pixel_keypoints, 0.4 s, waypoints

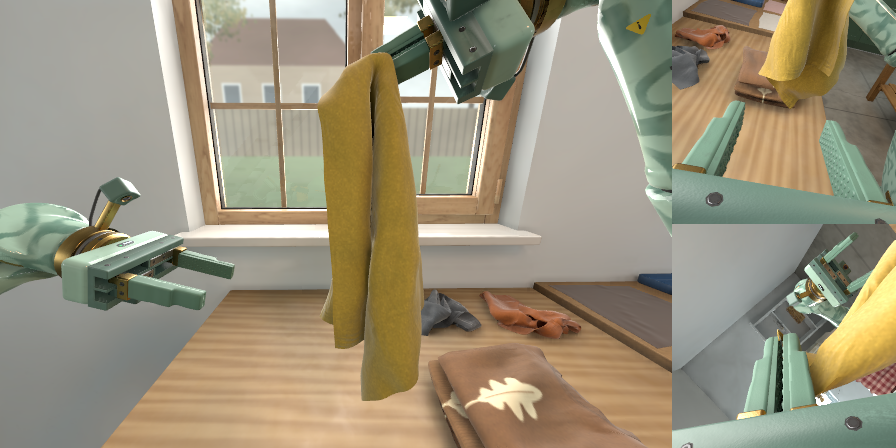R 25 -142 224, -89 32 32, 25 94 -25, 2. L -158 73 282, 97 25 4, -2 24 -97, 60. Base. Head 0 14. Camera 1178, 0 -97 -25

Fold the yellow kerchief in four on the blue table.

R656175504522278501526299506 L272559426354628427390576430 B500500500
